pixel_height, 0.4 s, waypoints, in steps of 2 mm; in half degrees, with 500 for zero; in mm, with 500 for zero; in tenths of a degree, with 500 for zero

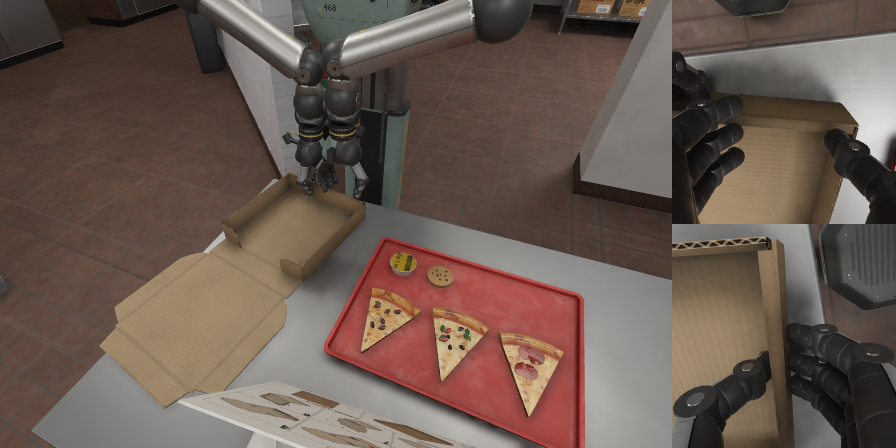R -78 610 826, -4 100 -6, 56 7 82, 3, tips 0 -12 144, 23 9 144, 0 9 144, -23 9 144. L 3 568 764, -1 100 0, 82 1 -57, 61, tips 0 40 145, 23 -38 146, 0 -39 147, -23 -39 146. Base. Camera 1526, -2 67 74, 100 3 0

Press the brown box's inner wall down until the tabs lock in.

R312186458505500496497t500526485i500489495m500487494r500488495 L342191473500500500501t500500500i500500500m500499500r500499500 B500500500
